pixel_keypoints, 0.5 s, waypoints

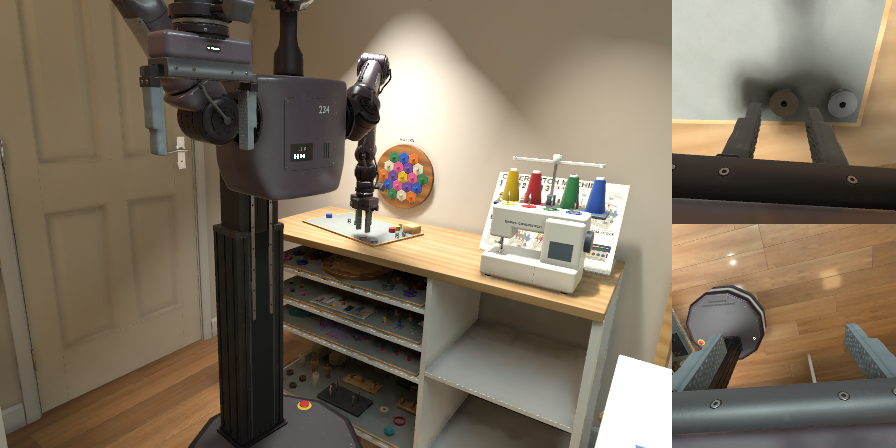R -159 -100 563, -3 97 25, -69 16 -71, 110. L 100 14 1704, -3 97 25, 59 22 -78, 41. Base. Camera 1251, 3 -97 -25

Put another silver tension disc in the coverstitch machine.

R366221501413374500319380501 L527468505531517505521511504 B500500500
